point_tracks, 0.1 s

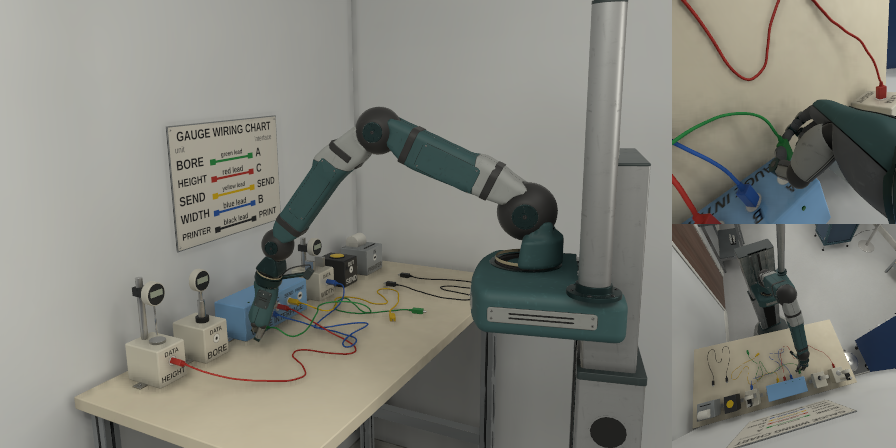R -178 254 1601, -11 56 82, -33 76 -56, 4, tips 18 34 106, 19 60 107, 6 46 62. Base. Camera 626, -3 -98 -22
0: (263.1, 304.2, 1.502)
1: (264.2, 322.4, 1.607)
2: (260.3, 330.9, 1.594)
3: (0.018, 0.034, 0.106)
4: (0.019, 0.060, 0.107)
5: (0.006, 0.046, 0.062)
base: (0.000, 0.000, 0.000)

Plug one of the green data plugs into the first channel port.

0: (264.8, 300.4, 1.518)
1: (265.8, 319.1, 1.622)
2: (262.4, 325.9, 1.611)
3: (0.020, 0.044, 0.101)
4: (0.020, 0.052, 0.103)
